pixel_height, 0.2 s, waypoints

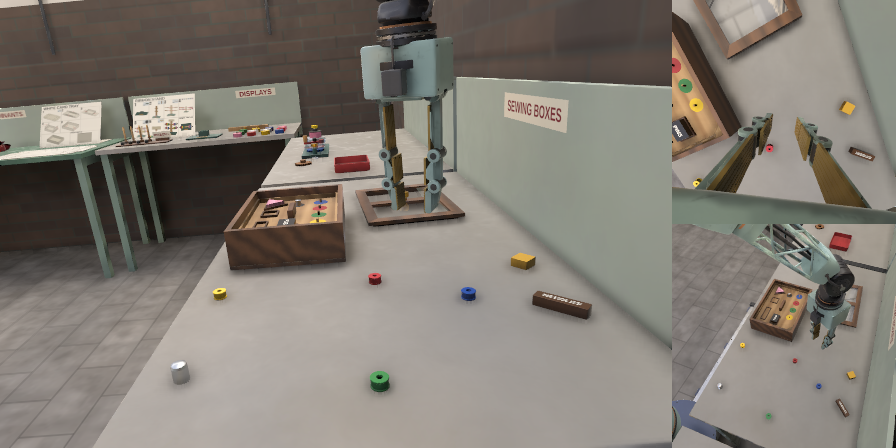R 113 208 754, 2 100 4, 85 0 -53, 46. Base. Camera 328, -3 31 95, 100 9 0

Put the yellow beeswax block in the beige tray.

R448202106501515497500
